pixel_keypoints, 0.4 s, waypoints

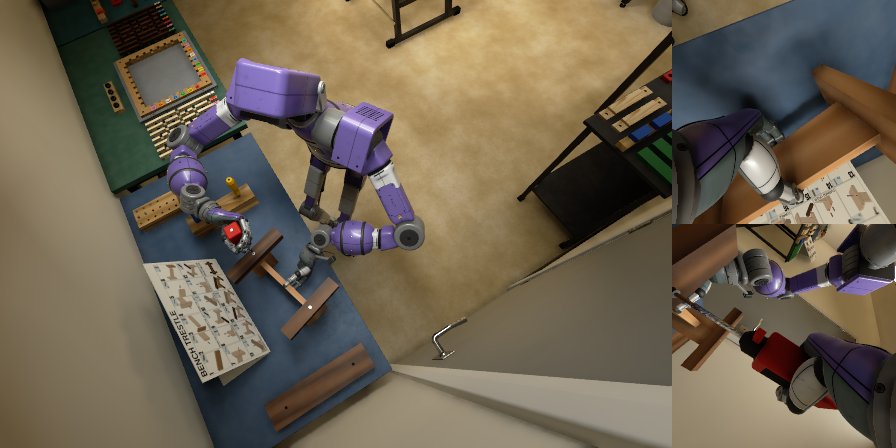R -270 73 998, 29 89 -36, 96 -29 4, 0, tips 14 38 121, 20 54 122, 5 45 120, -12 51 119. L -166 221 1243, -70 68 -22, -6 -37 -93, 63, tips 15 -3 124, 21 -81 126, 4 -82 125, -13 -82 122. Base. Camera 2111, -6 -36 -93

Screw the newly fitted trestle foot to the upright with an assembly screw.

R398484507401541508408538507t508538477i500478490m500497498r500498499 L477557504451589510454595499t506442483i499527495m500513497r500506499 B500500500
